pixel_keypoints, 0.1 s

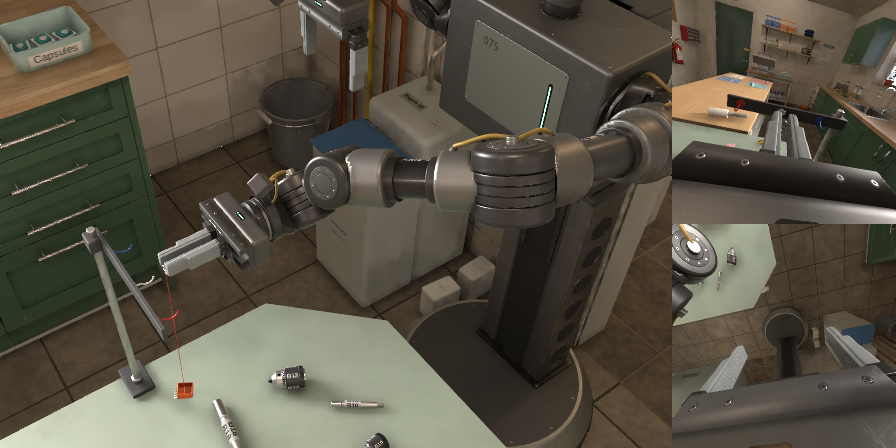R -5 -242 1158, 0 71 70, -58 -57 58, 110. L -216 49 1008, -82 41 -41, -58 -58 58, 9. Camera 1098, 0 -71 -70

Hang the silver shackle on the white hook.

R496151500 L410503498328550497336567499
